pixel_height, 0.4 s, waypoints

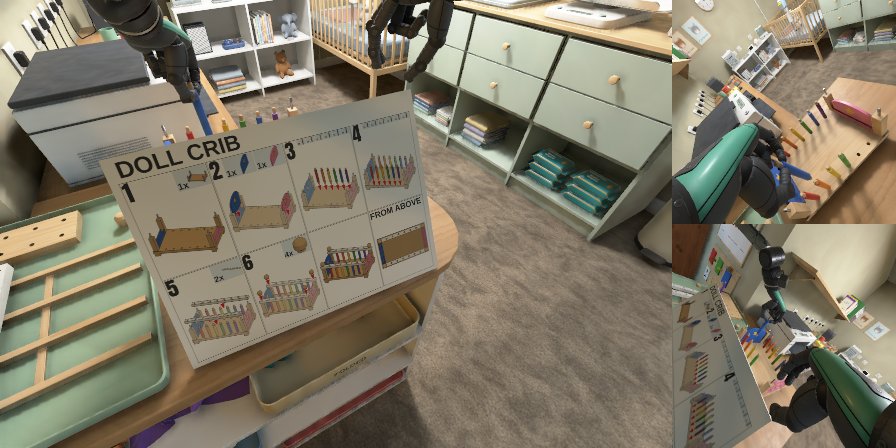R 78 156 470, -27 96 11, -87 -29 39, 34, tips 15 22 124, 24 71 125, 6 71 125, -10 40 66, -21 39 60. L -244 214 516, 1 100 2, 18 2 -98, 2, tips 17 -34 106, 19 -57 108, 7 -45 63, -10 -43 56, -22 -42 51. Base. Head 11 34. Camera 457, -3 71 70, 100 4 0

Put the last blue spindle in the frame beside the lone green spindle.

R396064300500500500499t500500500i500500500r500499500l500500500 L196098242500500501498t501497499i500507496m500500500r500501500l500500500 B534453474
